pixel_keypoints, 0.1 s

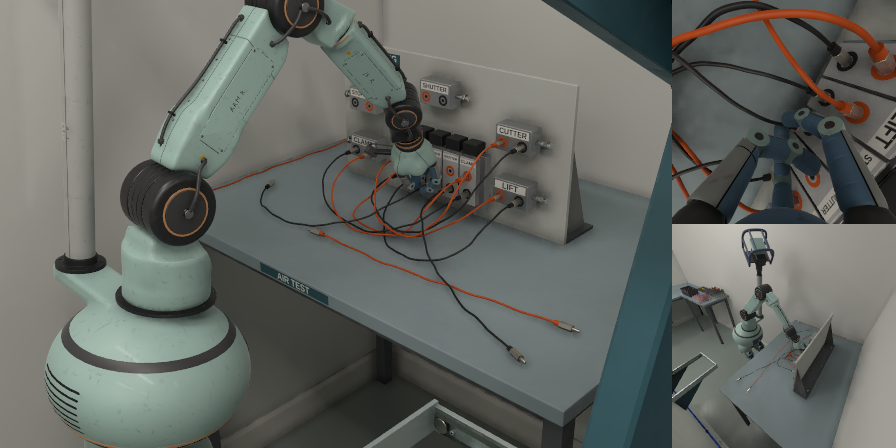R 182 -76 1811, 22 60 77, 70 -65 30, 13, tips 0 28 100, 8 1 143, -7 1 143. Base. Camera 778, -4 -90 -43

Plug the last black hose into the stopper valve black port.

R576389502582448503588440501t500500502i486497492m512497492 B500500500
